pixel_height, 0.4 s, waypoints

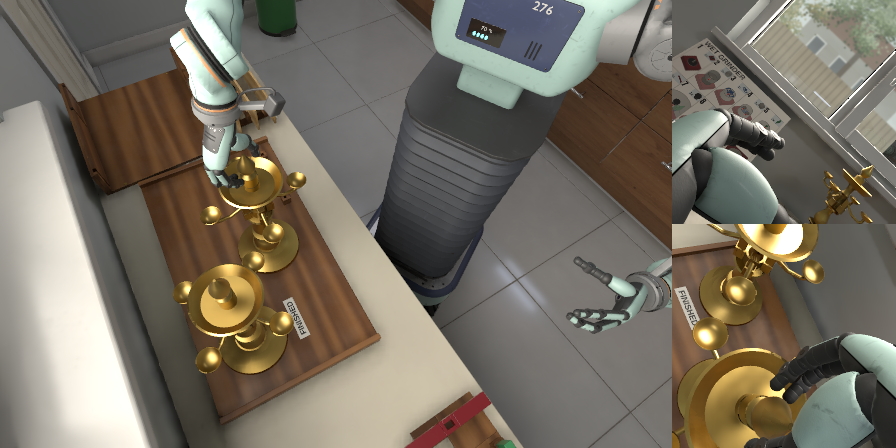R -136 514 394, 30 89 36, -58 46 -67, 39, tips 12 14 104, 20 65 105, 5 65 105. L 396 581 216, -92 -9 37, 37 9 93, 81, tips 13 10 103, 18 -89 104, 3 -89 105. Camera 829, 2 87 49, 100 -2 0

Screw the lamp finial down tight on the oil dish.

R246165314500401499501t500500500i500500500m500500500 L578287249
